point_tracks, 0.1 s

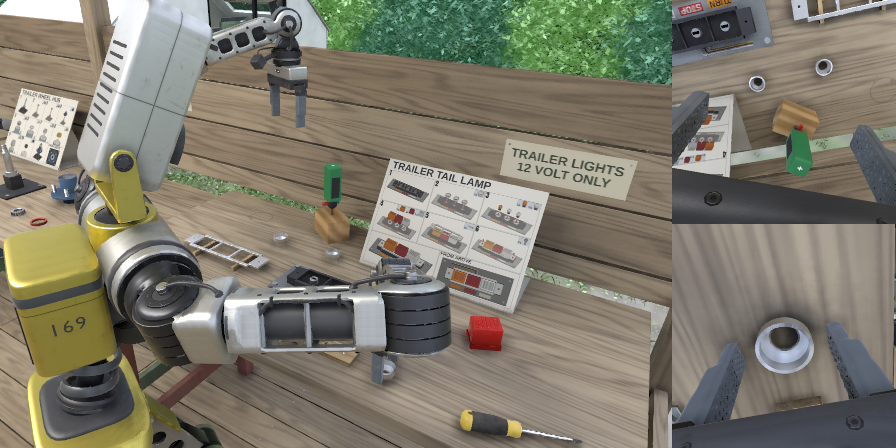R 97 278 950, -3 90 44, -51 36 -78, 64. L -116 -258 1159, -3 89 45, -56 -38 73, 110. Base. Camera 1514, 3 -90 -44
0: (389.6, 315.1, 0.896)
1: (393.5, 352.4, 0.982)
2: (374.9, 377.7, 0.917)
10: (285.7, 63.2, 1.105)
11: (273.8, 109.6, 1.207)
12: (300.2, 121.6, 1.111)
base: (0.000, 0.000, 0.000)

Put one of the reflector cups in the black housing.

0: (389.6, 315.0, 0.896)
1: (389.2, 358.0, 0.966)
2: (379.5, 371.3, 0.932)
